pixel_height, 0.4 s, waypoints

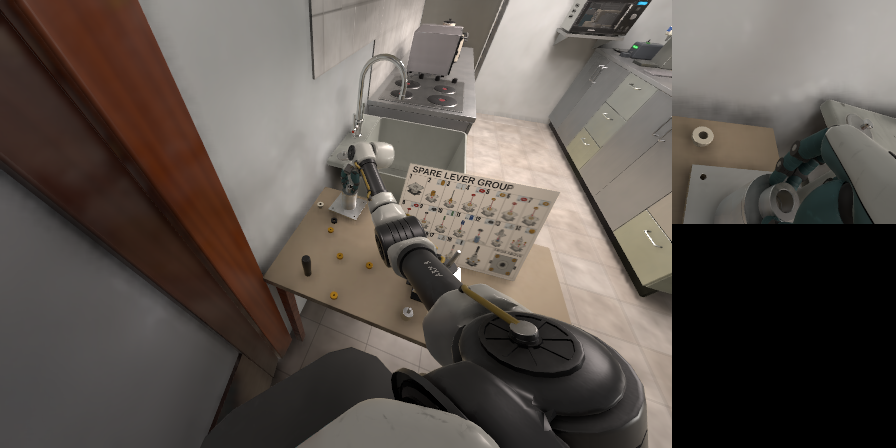R 66 559 691, -2 100 2, -56 -3 83, 25, tips 15 26 124, 24 65 125, 7 68 125, -10 41 59, -21 40 53. Base. Head -29 46. Camera 672, 1 75 66, 100 -2 0

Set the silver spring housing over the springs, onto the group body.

R346180172500492500485t503528491i498487496m499486496r500500498l500501499 B500500500
